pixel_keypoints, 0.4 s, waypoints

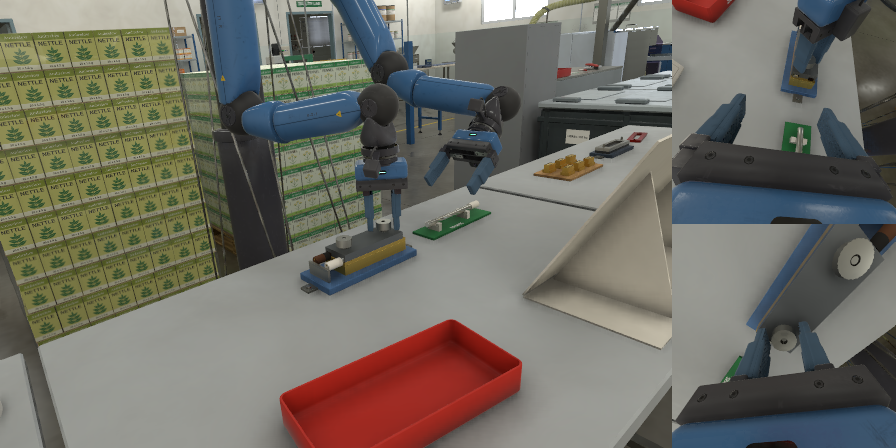R 92 -2 885, 8 93 36, -99 5 9, 39. L 235 -86 926, -57 78 -27, -65 -22 73, 94. Base. Camera 390, -8 -93 -35

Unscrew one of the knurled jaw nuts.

R543407500556503477536491523 L641372500 B500500500
